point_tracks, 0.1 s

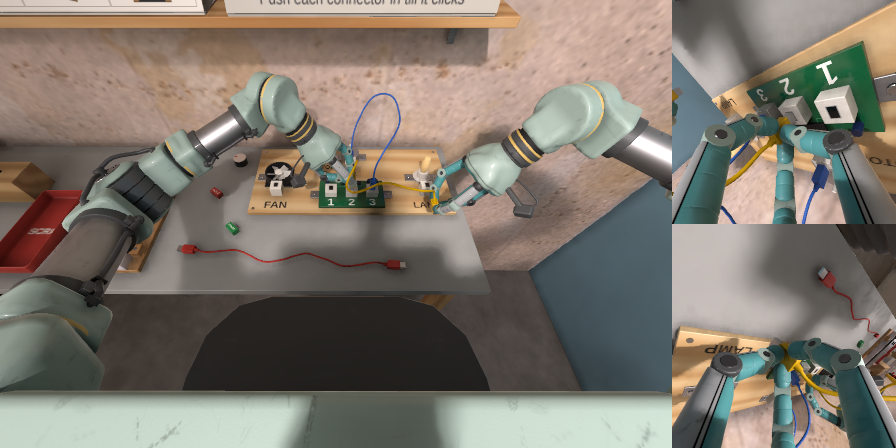R 210 -42 542, -54 49 69, -84 -31 -44, 9, tips 0 -9 145, 14 5 145, -13 5 145. L 29 -107 620, 59 46 66, -81 34 48, 6, tips 0 4 143, 14 -6 144, -12 -5 145. Base. Head 0 54. Camera 514, 0 -58 -82
0: (494.5, 164.9, 0.459)
1: (443.0, 204.7, 0.548)
2: (433.5, 199.8, 0.535)
3: (0.000, -0.009, 0.145)
4: (0.014, 0.005, 0.145)
5: (-0.013, 0.005, 0.145)
10: (314.6, 143.2, 0.541)
11: (343.0, 179.6, 0.626)
12: (352.2, 174.9, 0.614)
13: (0.000, 0.004, 0.143)
14: (0.014, -0.006, 0.144)
15: (-0.012, -0.005, 0.145)
base: (0.000, 0.000, 0.000)
head: (0.001, 0.951)

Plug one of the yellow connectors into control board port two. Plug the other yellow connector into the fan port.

0: (494.6, 164.9, 0.459)
1: (444.1, 205.3, 0.549)
2: (432.5, 199.3, 0.534)
3: (0.000, 0.012, 0.131)
4: (-0.015, -0.007, 0.125)
5: (0.017, -0.007, 0.123)
10: (314.7, 145.0, 0.545)
11: (342.0, 181.4, 0.631)
12: (352.9, 175.9, 0.617)
13: (0.000, 0.000, 0.141)
14: (-0.018, 0.003, 0.120)
15: (0.021, 0.003, 0.120)
head: (-0.001, 0.949)
